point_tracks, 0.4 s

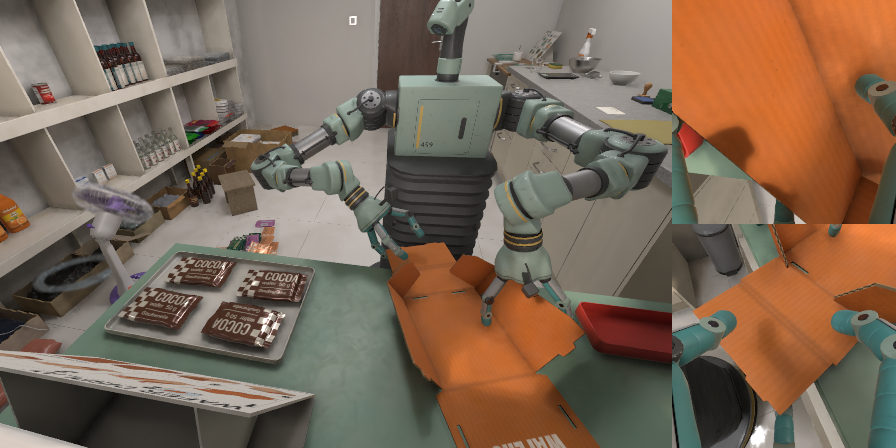R 164 57 755, 69 72 -4, -72 67 -18, 90, tips 0 -53 146, 45 26 146, -46 27 147. L 366 169 620, 22 89 40, -96 26 -6, 129, tips 0 72 146, 63 -37 147, -63 -36 147. Base. Camera 527, -3 -83 -56
0: (368.5, 210.9, 0.760)
1: (418.2, 231.5, 0.765)
2: (387.3, 262.6, 0.745)
3: (0.000, -0.053, 0.146)
4: (0.045, 0.026, 0.146)
5: (-0.046, 0.027, 0.147)
10: (521.1, 256.8, 0.572)
11: (484.7, 318.7, 0.615)
12: (554.5, 297.7, 0.625)
13: (0.000, 0.072, 0.146)
14: (0.063, -0.037, 0.147)
15: (-0.063, -0.036, 0.147)
base: (0.000, 0.000, 0.000)

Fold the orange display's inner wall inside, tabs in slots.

0: (373.2, 194.8, 0.678)
1: (429.8, 216.4, 0.681)
2: (395.7, 252.1, 0.666)
3: (0.000, -0.052, 0.146)
4: (0.046, 0.026, 0.146)
10: (517.8, 261.4, 0.577)
11: (483.4, 322.8, 0.623)
12: (554.5, 299.3, 0.629)
13: (0.000, 0.076, 0.146)
14: (0.063, -0.036, 0.146)
15: (-0.064, -0.036, 0.147)
